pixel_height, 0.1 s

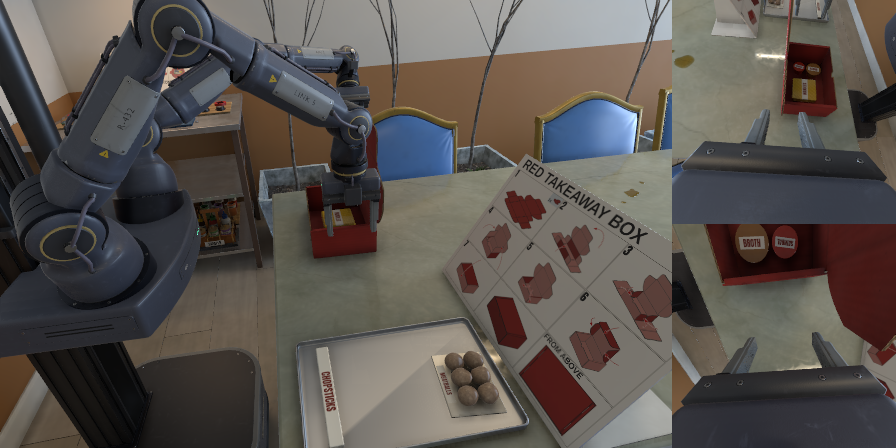R 11 438 696, 0 100 1, 99 0 11, 80. L 33 359 1108, 7 69 -72, -99 -2 -12, 40. Base. Camera 571, -3 52 85, 100 5 0

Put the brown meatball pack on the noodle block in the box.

R360243130500500500500 L353126212500500500500 B500500500
